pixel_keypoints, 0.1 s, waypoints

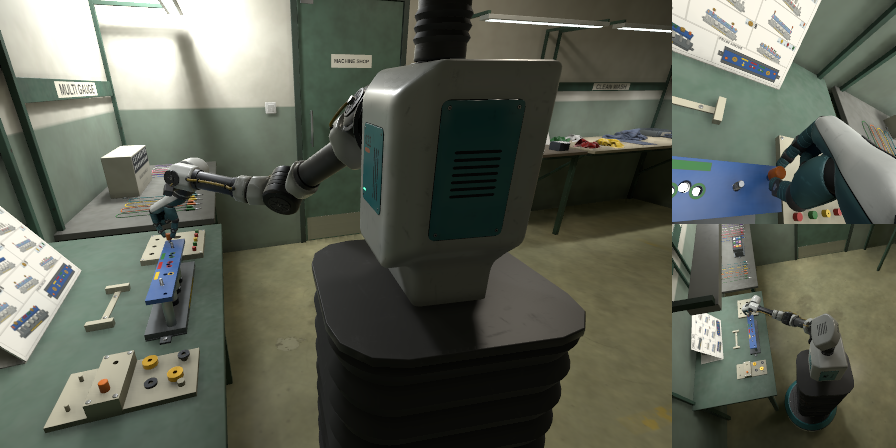R -518 29 1043, -1 92 38, -99 -6 11, 5, tips 15 32 124, 16 58 126, 7 45 63, -10 42 56, -22 42 51. Base. Camera 555, 0 -93 -38

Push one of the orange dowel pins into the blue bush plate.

R326461503335516503330516502t500508498i501491497m500500500r500500500l501499501 B500500500
